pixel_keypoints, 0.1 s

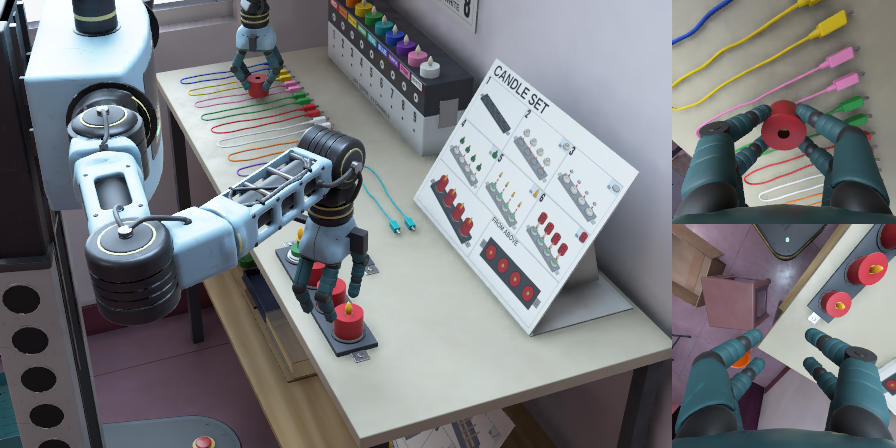R -7 99 1381, 0 83 56, 51 -48 71, 43, tips 19 -30 131, 19 30 131, -19 30 132, -19 -30 131. L -170 -313 2202, 0 83 56, 100 5 -8, 24, tips 20 20 130, 19 -21 131, -19 -21 130, -19 20 131. Base. Camera 1015, 0 -83 -56

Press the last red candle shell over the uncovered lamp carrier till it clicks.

R494499500481626499506587501i500500500m500500500r500500500 L422213469432292470418291469t499482492i500528486m500529486r500471485 B500500500
